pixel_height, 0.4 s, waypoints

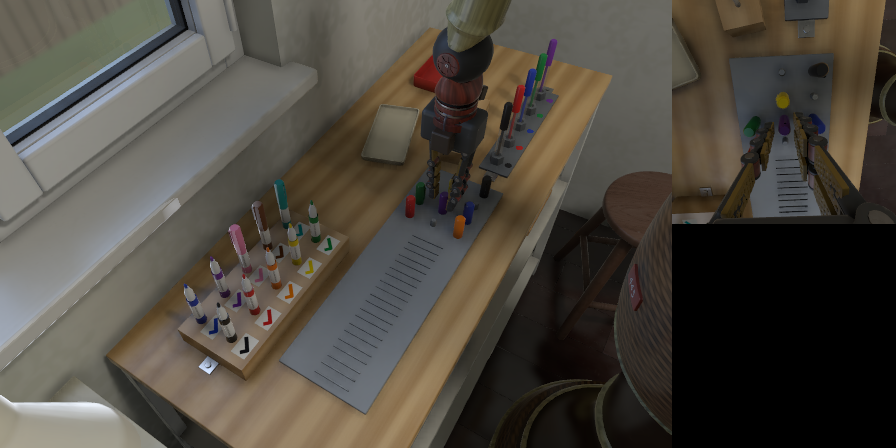R 153 697 669, 0 100 0, 83 0 -55, 28. Camera 755, -4 76 65, 100 6 0

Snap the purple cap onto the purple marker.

R444196046500500500500
